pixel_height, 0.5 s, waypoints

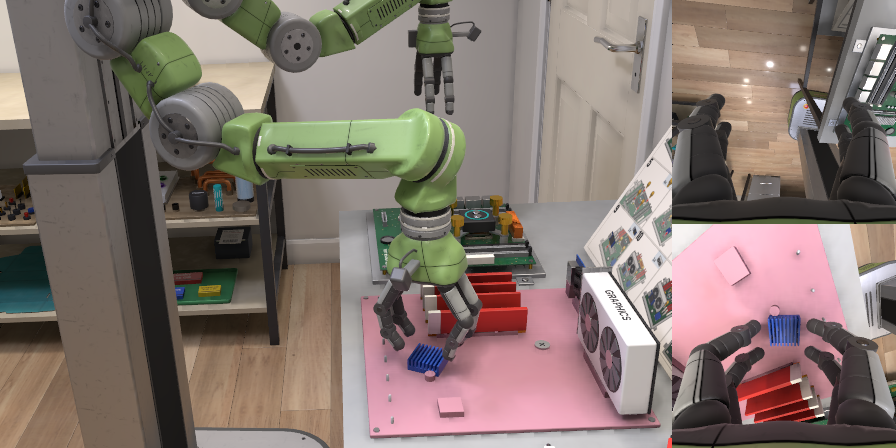R 94 547 864, 2 100 -1, -90 2 44, 50, tips 18 -33 147, 18 33 147, -18 33 147, -18 -33 147. L 173 420 1533, 0 100 0, 6 0 -100, 126, tips 18 74 147, 18 -74 147, -18 -74 147, -18 74 147. Base. Camera 588, -2 41 91, 100 4 0

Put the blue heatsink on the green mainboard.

R428350020501500503501t500500500i500500500m500499500r500500500 L432097169500500500500 B500500500
